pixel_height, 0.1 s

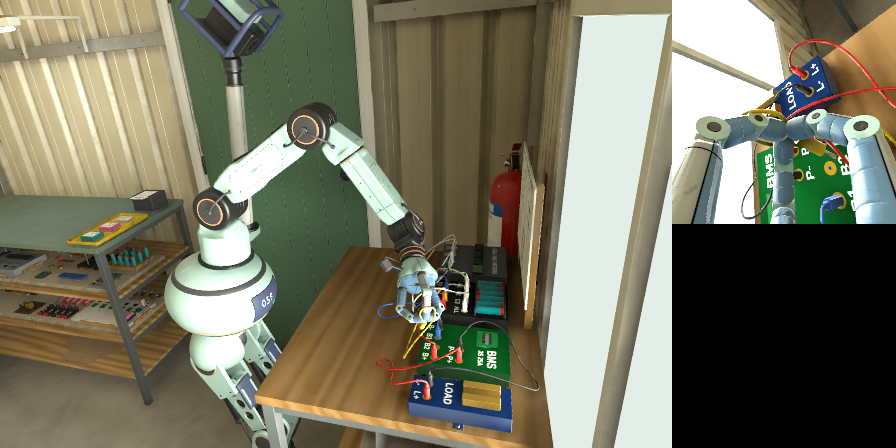R 139 581 808, 2 46 -89, -13 88 45, 0, tips 0 -5 134, 8 6 134, -8 4 132. Base. Camera 711, -4 39 92, 100 9 0

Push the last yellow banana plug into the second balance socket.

R435326110494494492500t500504497i493495495m505498497 B500500500
